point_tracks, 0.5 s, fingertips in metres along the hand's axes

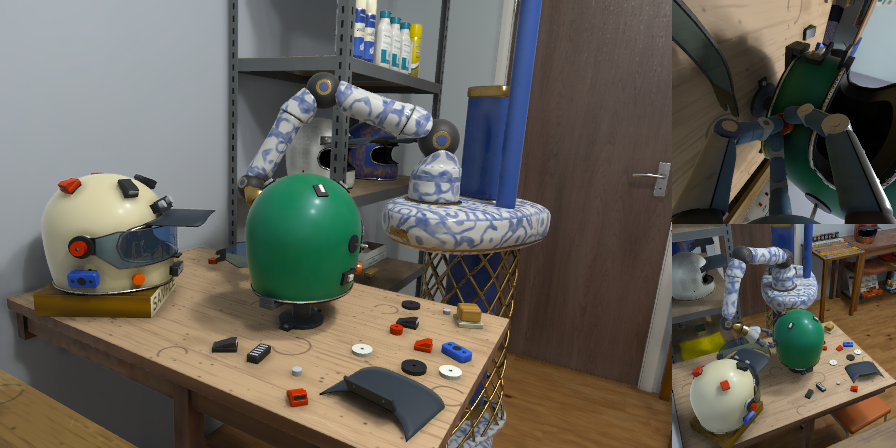R -106 67 1135, 50 67 -55, 12 -68 -72, 12, tips 0 -10 141, 16 -1 144, -16 -2 144. Base. Camera 429, 5 -98 -21
0: (270.5, 217.8, 1.202)
1: (291.0, 254.9, 1.147)
2: (291.7, 246.3, 1.124)
3 thumb: (0.000, -0.010, 0.141)
4 index: (0.016, -0.001, 0.144)
5 middle: (-0.016, -0.002, 0.144)
base: (0.000, 0.000, 0.000)

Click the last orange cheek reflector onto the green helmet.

0: (270.3, 219.7, 1.210)
1: (291.0, 256.4, 1.155)
2: (291.6, 246.8, 1.130)
3 thumb: (0.000, -0.012, 0.142)
4 index: (0.018, -0.001, 0.144)
5 middle: (-0.018, -0.001, 0.144)
base: (0.000, 0.000, 0.002)
